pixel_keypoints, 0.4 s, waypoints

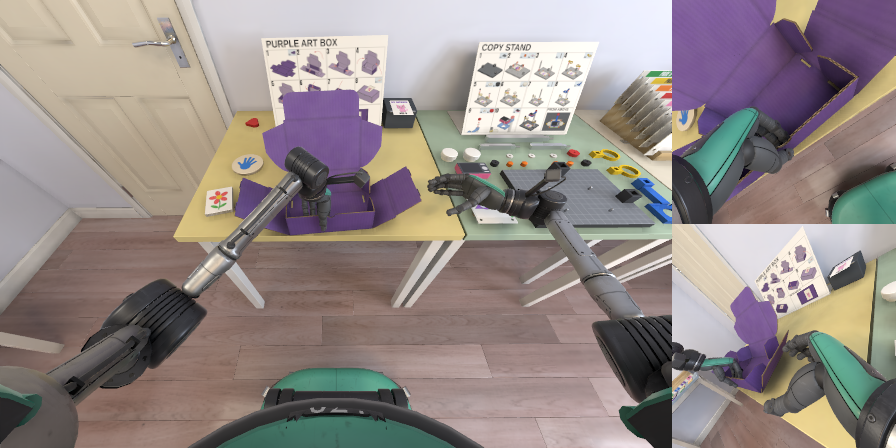R 270 -70 584, -95 30 6, -22 -80 56, 84, tips 15 -3 124, 21 97 126, 4 97 125, -13 97 122, -28 96 106. L -34 2 609, 0 83 56, -4 56 -83, 0, tips 16 -40 123, 21 -54 124, 4 -52 125, -12 -50 120, -27 -52 109. Base. Head 0 45. Camera 1278, 0 -61 -80

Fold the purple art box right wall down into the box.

R651436499613479503596437495t500500500i500500500m500500500r500500500l500501499 L485439499486505499487499499t501473487i499512494m501509495r500501499l500500500 B501500500
